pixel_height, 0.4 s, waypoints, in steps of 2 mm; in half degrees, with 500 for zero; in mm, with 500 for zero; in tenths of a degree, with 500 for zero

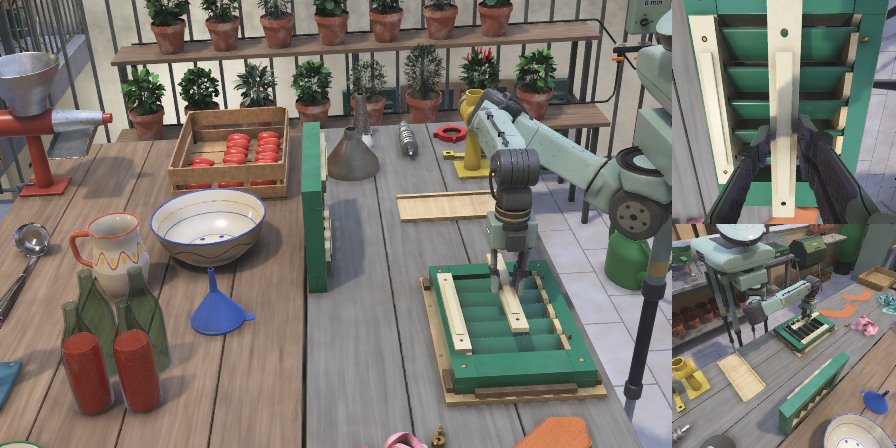R 285 870 1259, -1 100 0, 100 1 2, 29. Base. Camera 1848, -2 50 87, 100 5 0

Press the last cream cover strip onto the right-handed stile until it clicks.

R550285482500500499492 B500500500
